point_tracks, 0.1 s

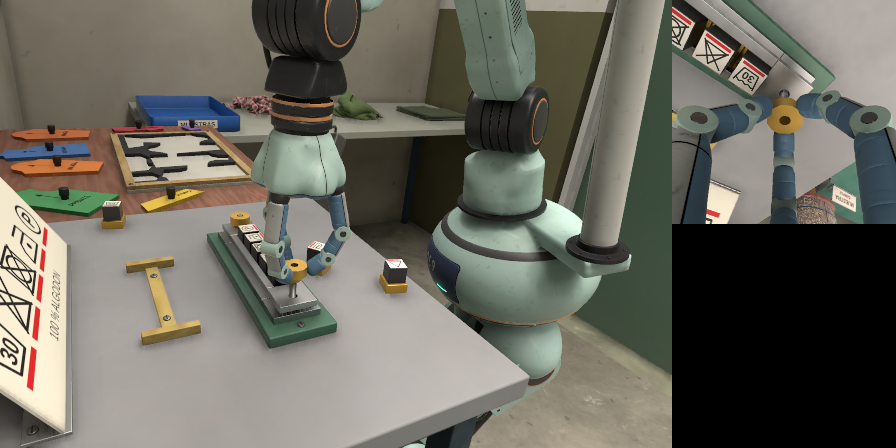R -46 43 510, -8 91 40, 60 36 -72, 22, tips 0 -18 146, 17 10 146, -17 10 146. Base. Camera 323, 8 -92 -39
0: (298.9, 156.4, 0.463)
1: (283.6, 254.1, 0.525)
2: (303.8, 270.2, 0.495)
3: (0.000, -0.018, 0.146)
4: (0.017, 0.010, 0.146)
5: (-0.017, 0.010, 0.146)
base: (0.000, 0.000, 0.000)

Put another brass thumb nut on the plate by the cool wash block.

0: (298.0, 160.4, 0.465)
1: (286.2, 259.8, 0.523)
2: (299.2, 270.4, 0.503)
3: (0.000, -0.005, 0.140)
4: (0.002, 0.001, 0.138)
5: (0.000, 0.000, 0.138)
